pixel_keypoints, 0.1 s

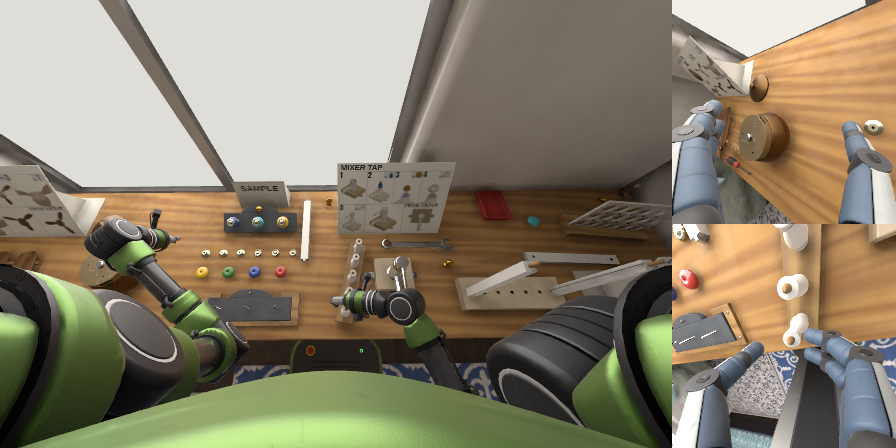R 31 255 737, -29 40 87, 93 32 16, 44, tips 0 -31 146, 12 30 146, -12 30 146. L -589 30 762, -63 -10 77, 73 26 63, 126, tips 0 75 145, 12 -74 147, -12 -74 147. Base. Head 0 60. Camera 910, 0 -47 -88

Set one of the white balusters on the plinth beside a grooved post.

R524618524500621520519628521i500499500m500499500 L316521500341520500285504500 B500500500
